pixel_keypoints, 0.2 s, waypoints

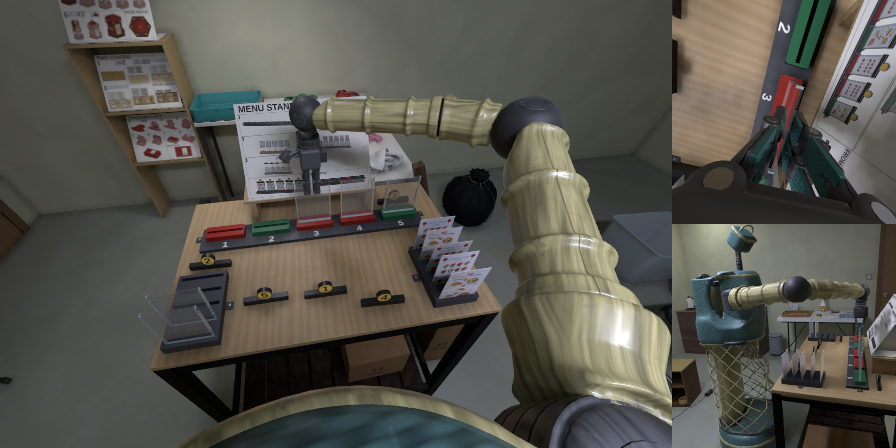R -76 -114 874, 0 72 69, -17 -68 71, 7. Base. Head -19 44. Camera 671, 0 -72 -69

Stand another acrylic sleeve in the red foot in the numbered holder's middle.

R472394504475448507474442499
